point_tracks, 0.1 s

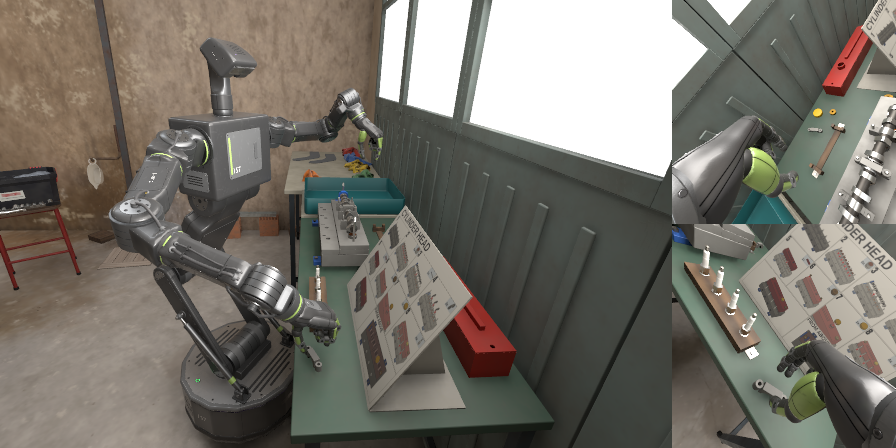R -47 260 731, -1 90 43, 86 -21 46, 37, tips 15 21 124, 24 72 125, 6 72 125, -10 41 66, -21 39 59. L 126 -253 1250, -3 92 40, -91 -20 37, 20, tips 15 -22 124, 15 -71 126, 7 -43 74, -10 -40 66, -21 -39 59. Base. Camera 1403, 3 -91 -40
0: (312.8, 297.3, 0.680)
1: (302.1, 346.4, 0.718)
2: (325.1, 336.8, 0.744)
3: (0.015, 0.021, 0.124)
4: (0.024, 0.072, 0.125)
5: (0.006, 0.072, 0.125)
6: (-0.010, 0.041, 0.066)
7: (-0.021, 0.039, 0.059)
10: (371.1, 122.3, 1.202)
11: (363.6, 154.8, 1.257)
12: (373.7, 156.1, 1.242)
13: (0.015, -0.022, 0.124)
14: (0.015, -0.071, 0.126)
15: (0.007, -0.043, 0.074)
16: (-0.010, -0.040, 0.066)
17: (-0.021, -0.039, 0.059)
base: (0.000, 0.000, 0.000)

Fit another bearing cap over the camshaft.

0: (313.0, 304.5, 0.685)
1: (302.2, 353.1, 0.722)
2: (325.2, 343.3, 0.748)
5: (0.006, 0.073, 0.125)
7: (-0.022, 0.039, 0.060)
10: (371.1, 122.2, 1.202)
11: (363.5, 154.7, 1.257)
12: (373.7, 156.0, 1.242)
15: (0.006, -0.044, 0.073)
17: (-0.022, -0.039, 0.059)
